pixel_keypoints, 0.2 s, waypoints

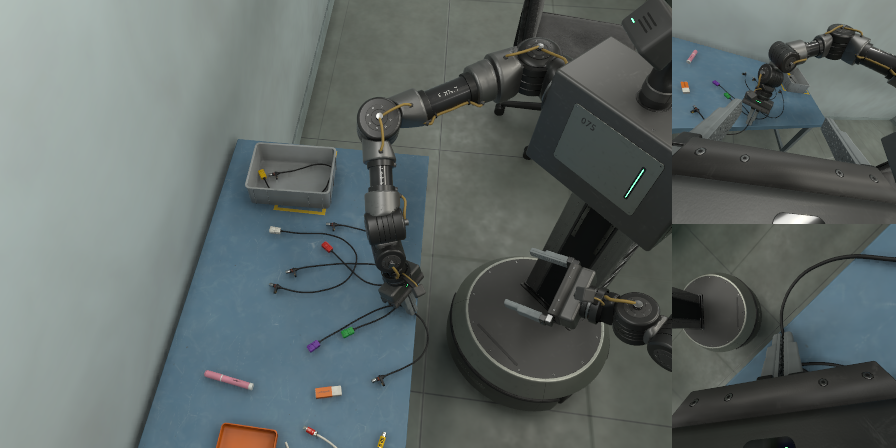R 190 213 1443, 34 72 61, -65 65 -40, 3. L 374 109 1137, -76 -29 58, 51 -82 26, 110. Camera 1342, -4 -55 -83

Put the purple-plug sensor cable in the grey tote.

R561577498576620497572626499 L746613500
